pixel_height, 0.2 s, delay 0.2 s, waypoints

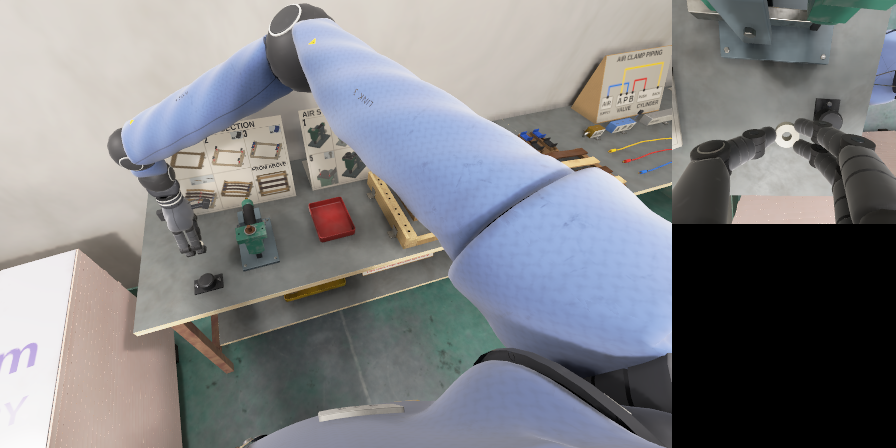R -423 748 530, 2 100 -3, 30 -4 -95, 22, tips 0 -21 175, 15 22 177, -15 23 177. Base. Head -17 51. Camera 851, 0 78 63, 100 0 0

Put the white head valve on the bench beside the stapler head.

R204254034501500501486t500516494i500487496m500488496 B500501500
